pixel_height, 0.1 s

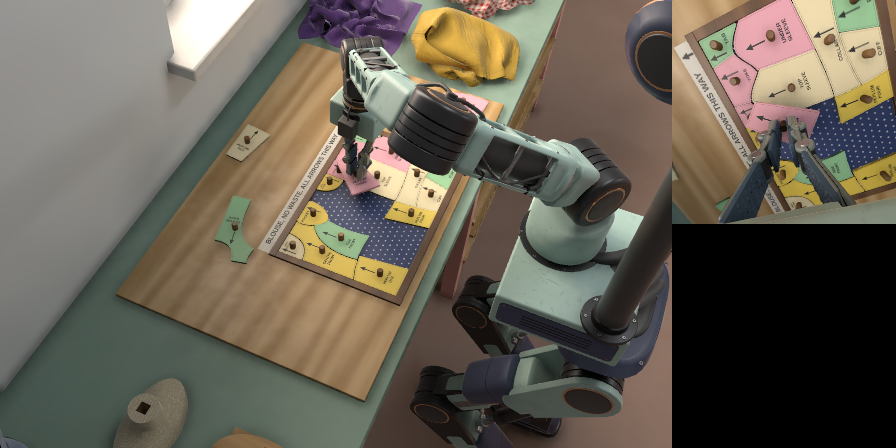R 46 1146 1008, -1 100 1, 84 1 -54, 11. Base. Camera 1220, 0 80 60, 100 0 0

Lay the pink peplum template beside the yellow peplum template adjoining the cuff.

R377188074499462499489
